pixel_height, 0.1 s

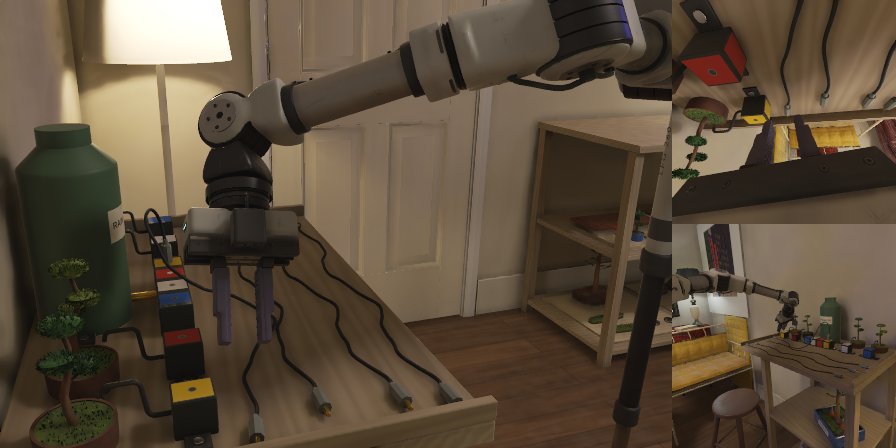R -89 288 541, 9 79 -60, 93 14 33, 28. Base. Camera 361, 0 31 95, 100 0 0

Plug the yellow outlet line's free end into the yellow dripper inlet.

R249357057492512488500 B500500500
